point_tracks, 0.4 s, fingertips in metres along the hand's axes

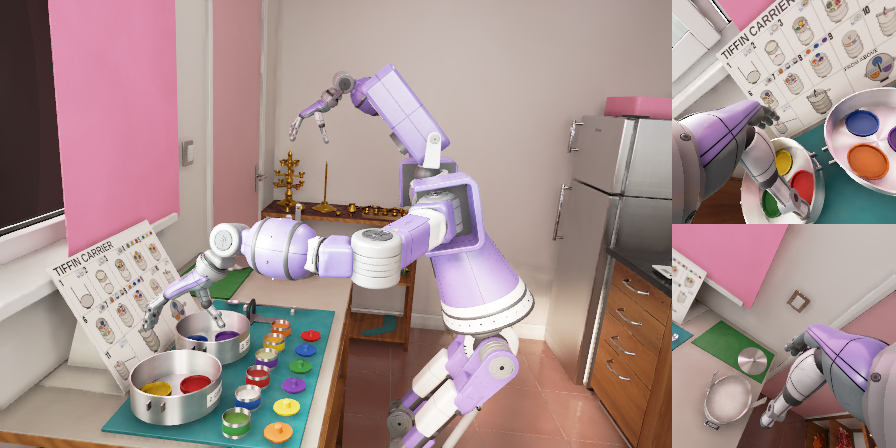R -92 -293 1722, -6 97 25, -99 -8 9, 96, tips 15 -12 123, 21 106 124, 4 106 125, -13 107 122. L -315 213 1055, -3 97 25, 100 3 -2, 96, tips 15 25 116, 21 -118 116, 3 -119 117, -13 -119 113. Base. Camera 623, 6 -97 -24
0: (309.9, 102.3, 1.693)
1: (324.9, 139.1, 1.717)
2: (291.7, 136.9, 1.727)
3 thumb: (0.015, -0.012, 0.123)
4 index: (0.021, 0.106, 0.124)
5 middle: (0.004, 0.106, 0.125)
6 ring: (-0.013, 0.107, 0.122)
10: (183.5, 270.3, 1.026)
11: (213.5, 325.0, 1.054)
12: (158.9, 323.0, 1.056)
13 thumb: (0.015, 0.025, 0.116)
14 index: (0.021, -0.118, 0.116)
15 middle: (0.003, -0.119, 0.117)
16 ring: (-0.013, -0.119, 0.113)
base: (0.000, 0.000, 0.000)

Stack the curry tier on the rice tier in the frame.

0: (309.8, 102.2, 1.693)
1: (324.9, 139.1, 1.717)
2: (291.7, 136.8, 1.727)
10: (174.8, 299.4, 0.974)
11: (204.8, 357.6, 0.998)
12: (149.3, 352.6, 1.008)
13 thumb: (0.015, 0.025, 0.115)
14 index: (0.021, -0.119, 0.116)
15 middle: (0.004, -0.120, 0.117)
16 ring: (-0.013, -0.119, 0.114)
